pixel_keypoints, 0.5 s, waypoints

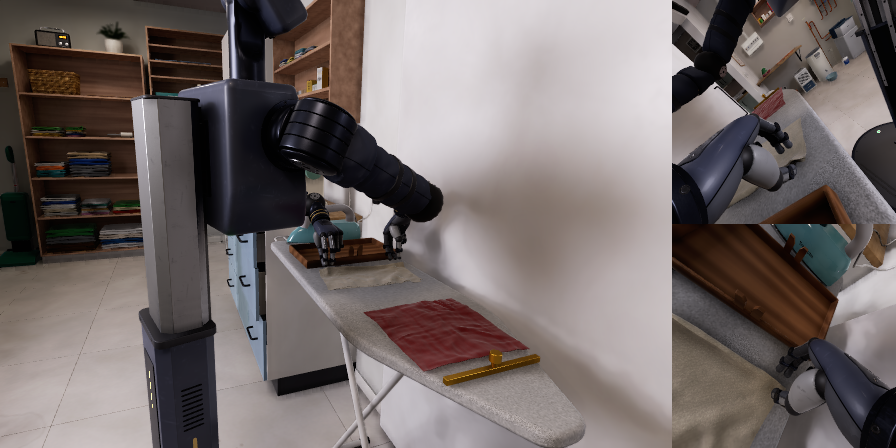R 189 100 1242, 10 99 -11, -34 14 93, 24, tips 15 28 124, 24 66 126, 6 66 125, -10 40 62, -21 39 58. L -29 112 1158, 10 99 -11, -35 14 93, 24, tips 15 -27 124, 24 -66 125, 6 -66 125, -10 -40 65, -21 -39 58. Base. Camera 1289, 3 -97 -23

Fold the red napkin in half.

R571463407575525429566520438t500498500i500502499m500501501r500500504l500499501 L497465399495527433502533423t500501500i499499500m500497499r500500501l500500501
